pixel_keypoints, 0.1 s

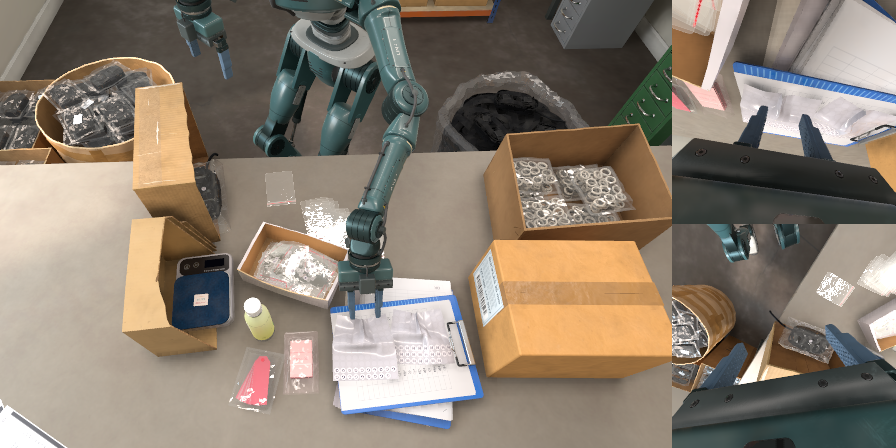R -293 -382 956, -1 53 85, 74 57 -35, 110. L 64 193 894, 3 90 43, 100 -6 5, 45. Camera 928, 1 -53 -85

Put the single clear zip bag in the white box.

R361183500 L524531482537604485504601490
